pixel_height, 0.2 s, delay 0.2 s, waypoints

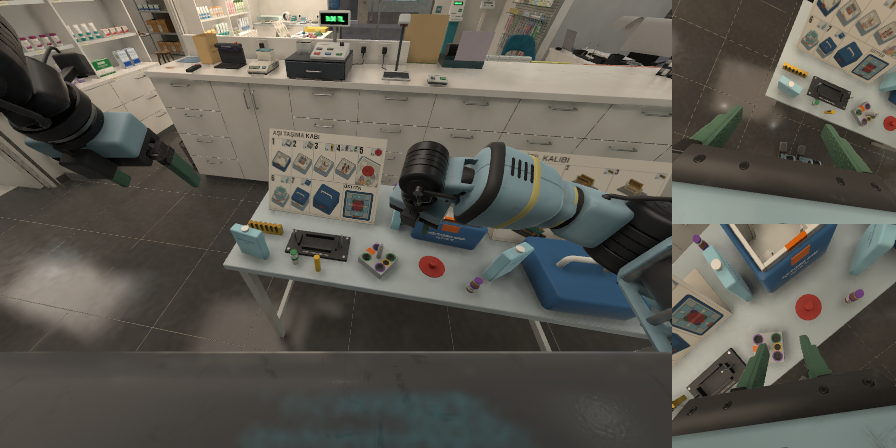R 195 404 376, 24 93 28, 78 -1 -63, 44. L -298 222 310, 1 90 43, 100 0 -1, 110. Base. Head 0 47. Camera 619, 0 73 68, 100 0 0

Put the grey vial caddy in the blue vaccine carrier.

R389234142500530502500 L156178398499502499500 E499500
